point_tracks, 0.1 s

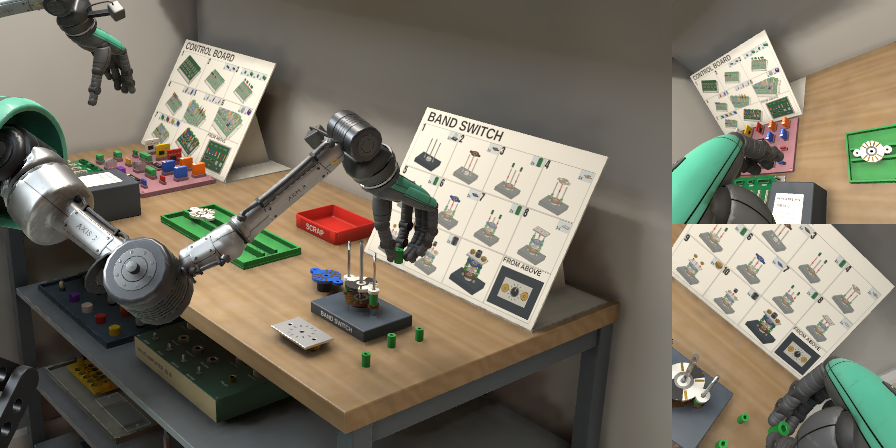R 91 39 1415, -1 94 35, 76 -22 62, 4, tips 15 36 124, 22 55 126, 4 55 125, -13 49 122, -28 51 109. L -425 -248 1824, -1 94 34, -39 31 -87, 96, tips 15 12 123, 21 -106 124, 4 -106 125, -13 -107 122, -28 -104 102. Base. Camera 1525, 1 -94 -34
0: (399.7, 171.3, 1.373)
1: (391.0, 251.4, 1.408)
2: (402.6, 247.6, 1.422)
3: (0.015, 0.036, 0.124)
4: (0.022, 0.055, 0.126)
5: (0.004, 0.055, 0.125)
6: (-0.013, 0.049, 0.122)
7: (-0.028, 0.051, 0.109)
10: (105.8, 28.2, 1.783)
11: (91.9, 98.2, 1.774)
12: (128.0, 86.3, 1.874)
13: (0.015, 0.012, 0.123)
14: (0.021, -0.106, 0.124)
15: (0.004, -0.106, 0.125)
16: (-0.013, -0.107, 0.122)
17: (-0.028, -0.104, 0.102)
base: (0.000, 0.000, 0.000)

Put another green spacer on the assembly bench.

0: (408.1, 205.2, 1.366)
1: (399.9, 284.5, 1.402)
2: (410.2, 281.1, 1.414)
3: (0.016, 0.047, 0.121)
4: (0.021, 0.047, 0.123)
5: (0.005, 0.052, 0.124)
6: (-0.012, 0.049, 0.121)
